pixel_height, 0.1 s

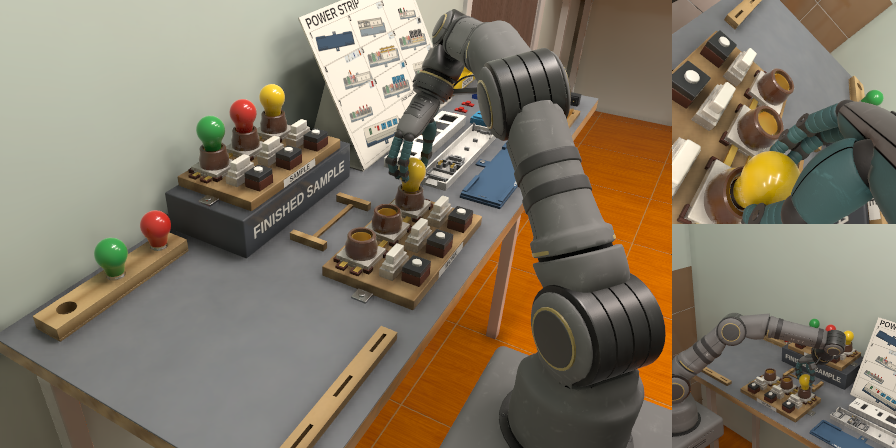R 122 481 905, 0 100 0, -71 0 -71, 41, tips 13 11 104, 20 64 105, 5 65 106. Base. Camera 578, 0 54 84, 100 0 0

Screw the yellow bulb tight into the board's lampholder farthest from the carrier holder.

R411167097500500500484t500509499i500497500m500497500 B500500500
